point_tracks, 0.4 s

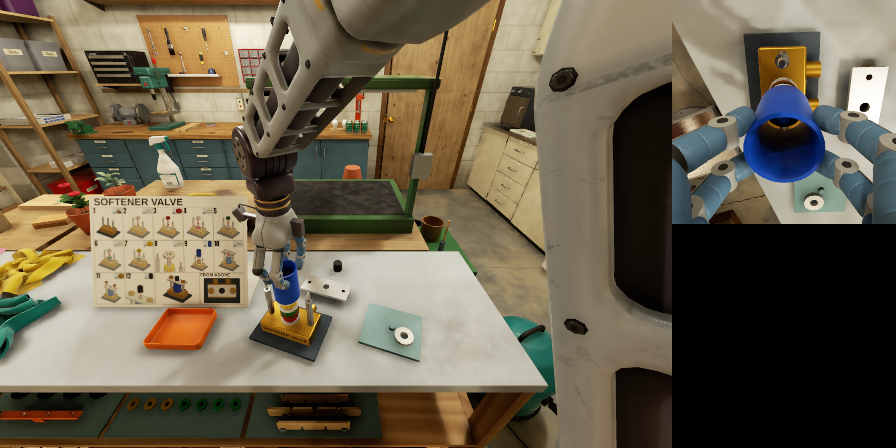R -108 98 505, 0 84 54, 32 -51 79, 39, tips 19 -27 146, 18 28 146, -18 27 146, -18 -27 146. Camera 551, 0 -84 -54
0: (275.3, 221.7, 0.440)
1: (275.4, 280.4, 0.482)
2: (289.5, 261.3, 0.529)
3: (0.019, -0.027, 0.146)
4: (0.018, 0.028, 0.146)
5: (-0.018, 0.027, 0.146)
6: (-0.018, -0.027, 0.146)

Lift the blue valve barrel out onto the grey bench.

0: (248.6, 203.1, 0.395)
1: (253.8, 267.0, 0.442)
2: (267.1, 252.2, 0.477)
3: (0.019, -0.015, 0.142)
4: (0.018, 0.011, 0.141)
5: (-0.018, 0.011, 0.141)
6: (-0.018, -0.011, 0.141)
